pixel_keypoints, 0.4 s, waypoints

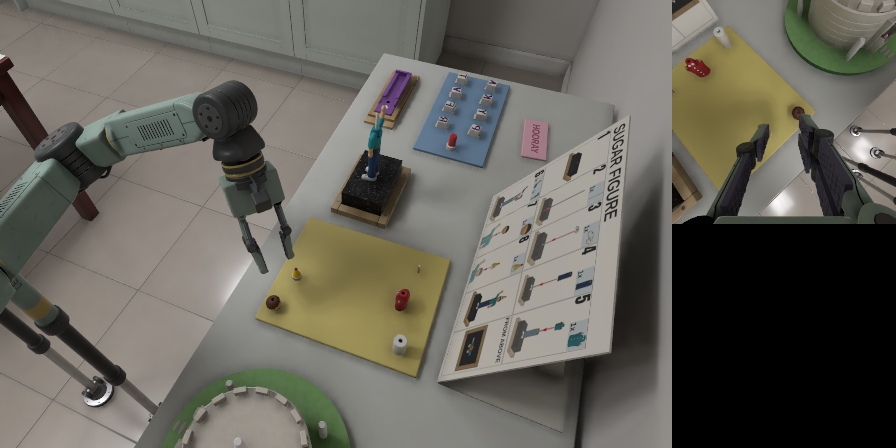R -104 48 792, 21 86 47, -91 35 -23, 37. Base. Camera 758, -2 -61 -79

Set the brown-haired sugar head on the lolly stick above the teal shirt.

R427498509452586510418588526 B500500500
